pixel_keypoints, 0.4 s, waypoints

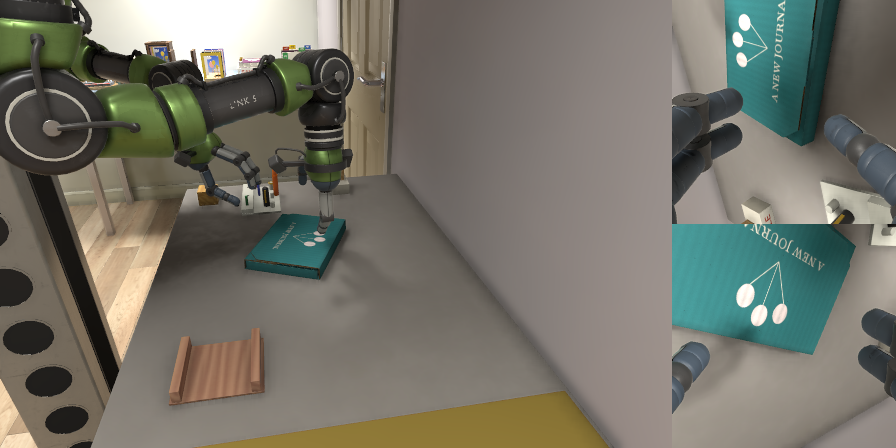R -37 -41 773, -15 50 85, -25 -85 46, 89, tips 0 -54 146, 12 53 147, -12 52 147. L -191 -69 868, 69 70 17, -67 54 50, 48, tips 0 33 146, 12 -32 147, -12 -32 147. Base. Camera 453, -1 -88 -47

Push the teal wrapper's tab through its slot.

done
